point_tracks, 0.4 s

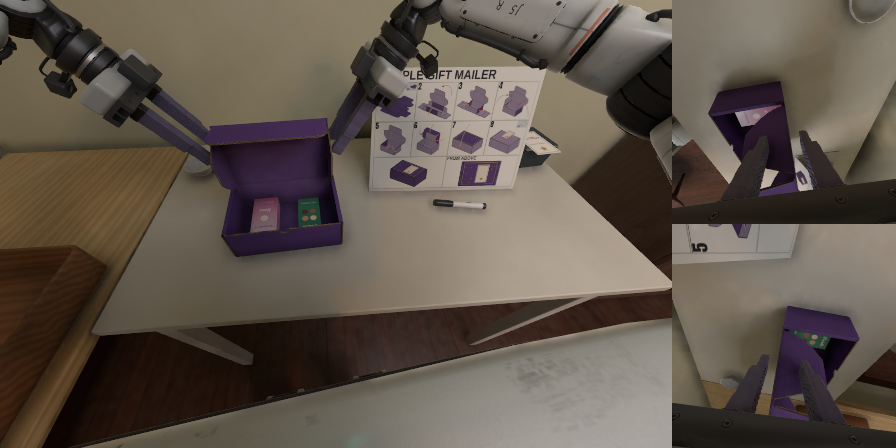R 0 -180 478, -52 57 64, 16 80 -58, 46. L -256 -152 454, 51 45 73, -14 -80 58, 46. Base. Camera 1235, 0 -62 -79
0: (369.7, 84.5, 0.401)
1: (332.7, 130.0, 0.497)
2: (337.5, 147.9, 0.459)
10: (140.3, 97.0, 0.366)
11: (211.5, 138.3, 0.473)
12: (205.2, 158.2, 0.435)
base: (0.000, 0.000, 0.000)

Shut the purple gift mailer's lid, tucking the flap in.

0: (368.0, 95.6, 0.387)
1: (327.6, 139.0, 0.479)
2: (338.3, 160.6, 0.450)
10: (141.9, 109.0, 0.352)
11: (216.8, 147.0, 0.458)
12: (205.9, 171.8, 0.426)
